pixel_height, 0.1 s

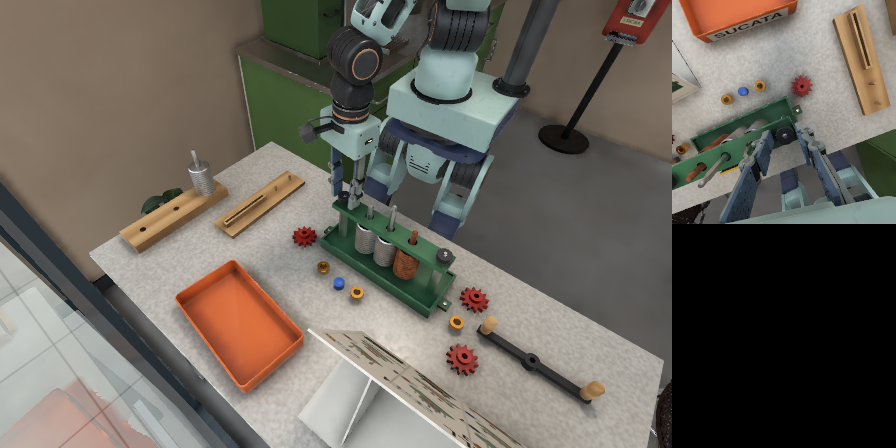R 32 512 547, 0 100 -1, -67 0 74, 40. Base. Camera 671, 2 75 67, 100 -2 0

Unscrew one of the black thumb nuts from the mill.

R344192159500500500482
